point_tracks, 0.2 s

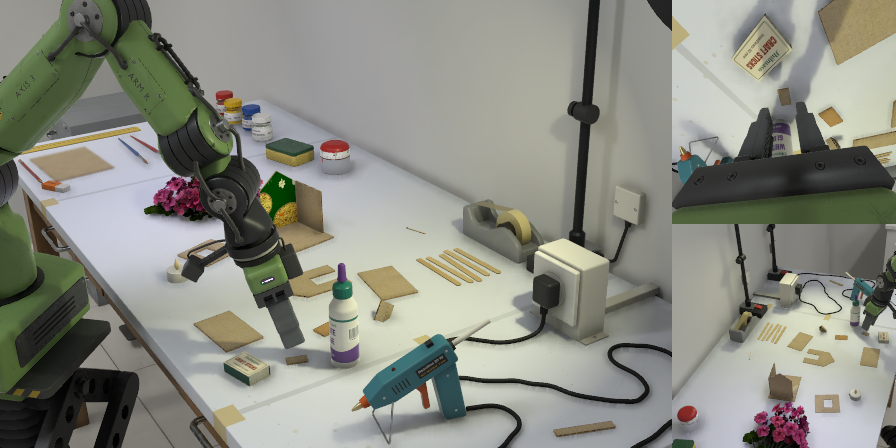R -63 144 1249, 31 84 44, -21 -39 90, 32. Camera 686, -4 -91 -41
0: (258.0, 255.7, 1.196)
1: (291.8, 338.7, 1.226)
2: (285.4, 319.9, 1.272)

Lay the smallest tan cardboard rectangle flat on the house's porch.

0: (260.7, 262.2, 1.202)
1: (294.0, 343.9, 1.234)
2: (288.1, 326.4, 1.276)
